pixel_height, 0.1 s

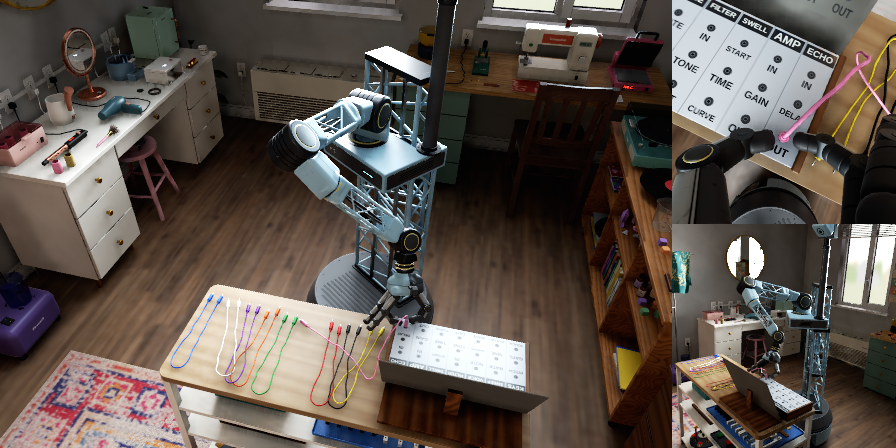R 222 1343 1128, 4 87 -50, -99 -4 -13, 21, tips 0 -23 158, 30 122 159, 0 21 160, -30 122 159. Base. Camera 1410, 0 63 77, 100 0 0

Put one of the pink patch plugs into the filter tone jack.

R405323068518501504499t500501500i500503498m500500500r500503498 B500500500
